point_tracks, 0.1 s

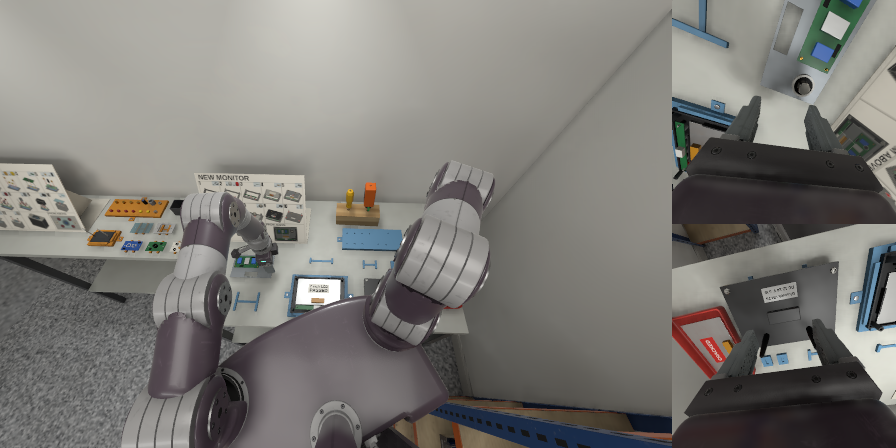R 205 222 824, 0 55 84, -100 -3 2, 76. L -252 146 935, 0 55 83, -17 -82 54, 62. Base. Camera 929, 0 -55 -84
0: (403.7, 275.4, 0.724)
1: (409.5, 288.8, 0.823)
2: (381.1, 287.9, 0.825)
10: (261.6, 246.2, 0.835)
11: (269.3, 251.4, 0.958)
12: (269.8, 270.8, 0.913)
base: (0.000, 0.000, 0.000)

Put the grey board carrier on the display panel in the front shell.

10: (256.9, 243.2, 0.843)
11: (266.6, 248.4, 0.966)
12: (263.9, 267.8, 0.922)
